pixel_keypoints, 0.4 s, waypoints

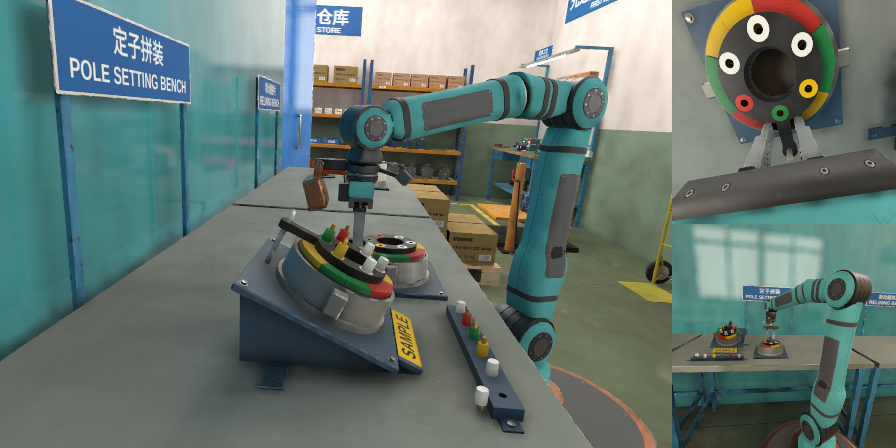R 45 30 918, -5 97 23, -5 23 -97, 30. Base. Camera 321, 6 -97 -23

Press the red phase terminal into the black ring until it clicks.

R526425497 B500500500
